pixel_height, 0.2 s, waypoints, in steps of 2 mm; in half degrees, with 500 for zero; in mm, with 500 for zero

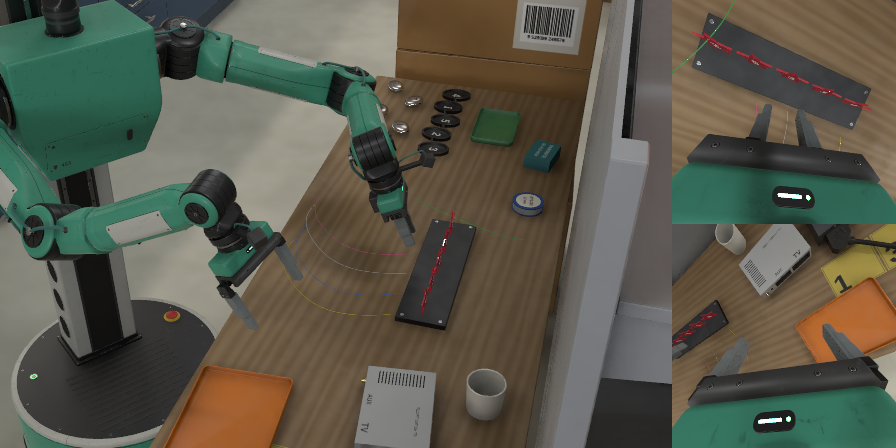R -107 958 1160, 45 89 -9, -58 22 -79, 110. L 145 1076 1505, 37 93 -7, -9 -3 -100, 36. Camera 2005, 0 57 82, 100 0 0

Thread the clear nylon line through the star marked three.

R272296524 L387247451503507504500
